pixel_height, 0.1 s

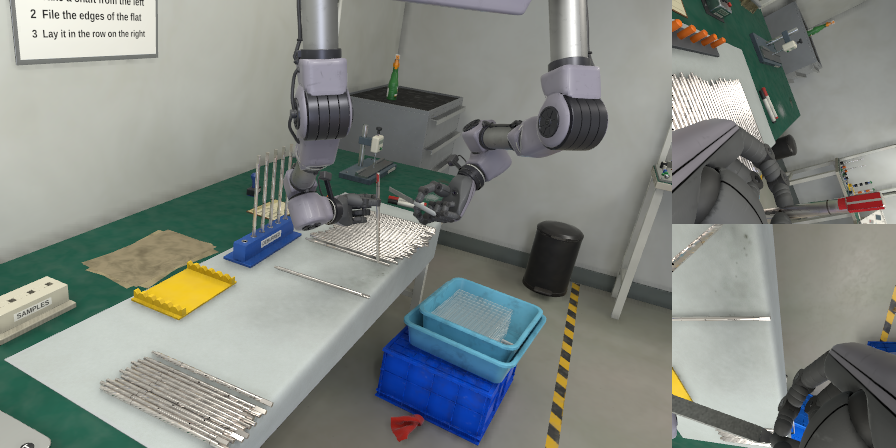R 223 402 1146, -89 -2 -45, 7 98 -18, 0, tips 15 34 109, 21 52 110, 5 45 62, -12 43 55, -28 40 51. L 163 446 1286, 98 -12 16, 11 -34 -93, 0, tips 14 -38 108, 21 -53 109, 5 -45 63, -12 -43 56, -28 -40 51. Base. Camera 646, 4 38 93, 99 -11 0

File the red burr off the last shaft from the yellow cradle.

R409201246498498499500t503517491i499485489m500500500r500500500l500500500 L380201194496500503500t506486493i499515488m500500500r500501501l500501500 B500500500
